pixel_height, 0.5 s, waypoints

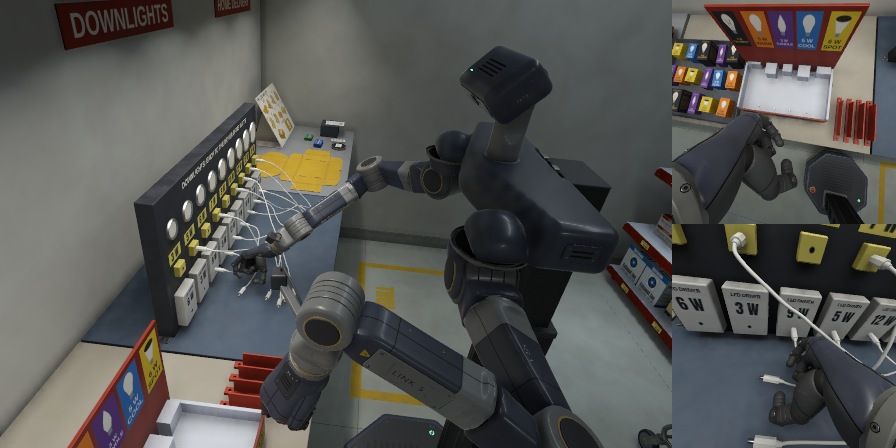R -210 818 1009, -20 88 -42, -91 0 42, 26, tips 16 18 107, 16 73 108, 7 43 74, -10 40 66, -22 39 60. L -6 549 421, 32 82 48, 73 -53 42, 11, tips 18 -29 106, 18 -66 107, 6 -44 74, -10 -40 66, -21 -39 60. Base. Camera 850, 4 50 86, 100 -8 0

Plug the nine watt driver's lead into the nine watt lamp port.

R243284024500490500490t501505499i501492500m500500501r500500501l501500500 L303391301500500500501t500500500i500500500m500500500r500499501l500500500
